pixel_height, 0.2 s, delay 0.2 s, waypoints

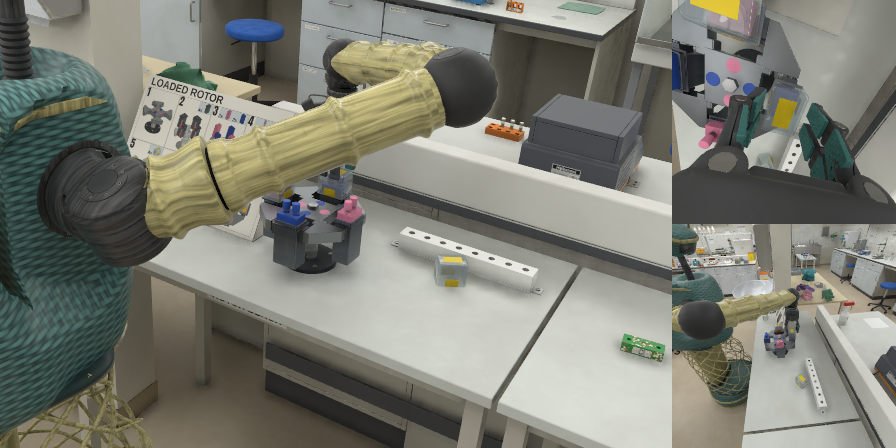R 52 686 1582, 1 100 0, 50 -1 86, 56. Base. Camera 881, 3 46 89, 100 -7 0

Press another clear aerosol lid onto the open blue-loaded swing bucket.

R291158219500500500509 B500500501
